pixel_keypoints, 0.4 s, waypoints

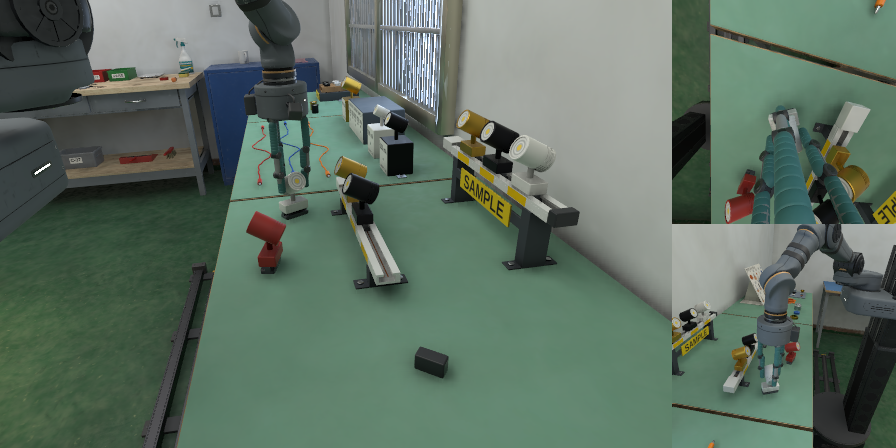R -97 -90 903, 5 90 43, 43 -40 81, 47. Camera 382, -5 -90 -44

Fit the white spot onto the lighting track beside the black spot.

R448338489446432494460419486
